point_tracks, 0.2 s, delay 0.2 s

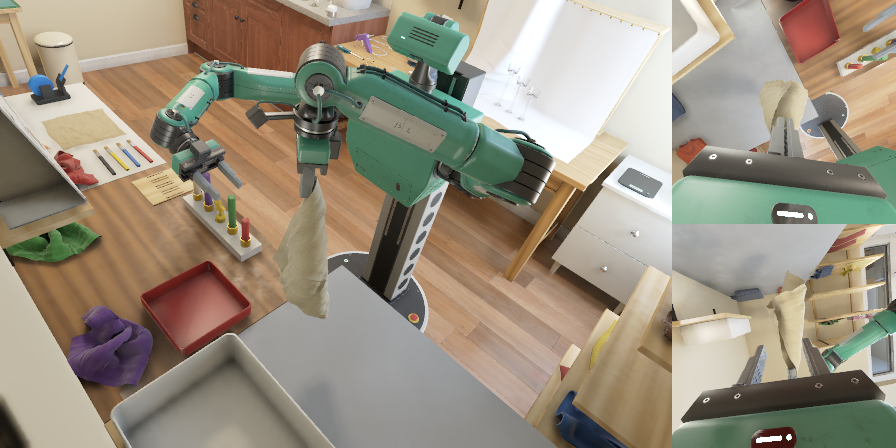R -247 -81 926, 70 68 -21, 63 -45 63, 53. L -54 -62 731, -16 72 67, -8 -69 72, 2. Base. Camera 1727, 14 -73 -67
0: (191.4, 152.2, 0.951)
1: (211.5, 193.7, 0.903)
2: (237.7, 180.6, 0.949)
10: (312.8, 128.8, 0.651)
11: (304.4, 184.4, 0.739)
12: (304.8, 192.1, 0.724)
base: (0.000, 0.000, 0.000)

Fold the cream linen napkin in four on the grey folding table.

0: (191.3, 152.3, 0.951)
1: (211.4, 193.8, 0.903)
2: (237.5, 180.7, 0.949)
10: (312.8, 128.6, 0.651)
11: (304.5, 184.6, 0.739)
12: (304.8, 191.7, 0.724)
